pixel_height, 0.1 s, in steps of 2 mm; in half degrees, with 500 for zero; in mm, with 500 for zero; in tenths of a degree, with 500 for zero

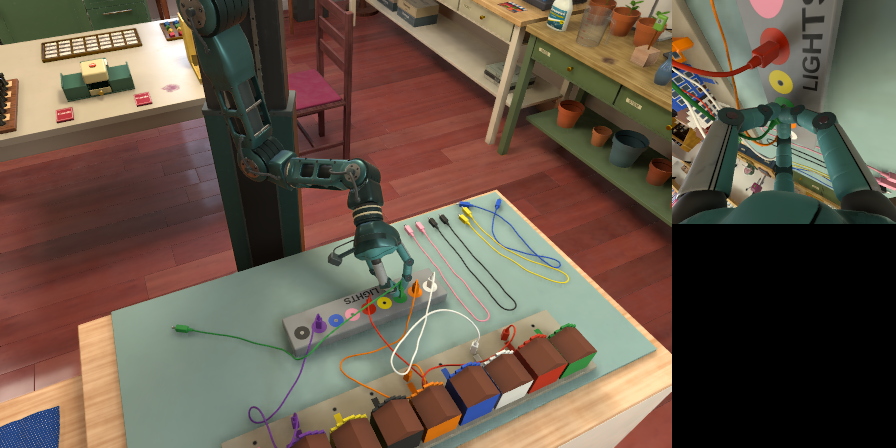R 126 798 631, 39 85 -35, 24 27 93, 2, tips 0 -13 151, 1 1 148, -11 7 151. Base. Camera 1708, 0 70 72, 100 0 0

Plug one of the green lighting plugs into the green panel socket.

R394290448499500498504t499519489i486491489m521483483 B500500500
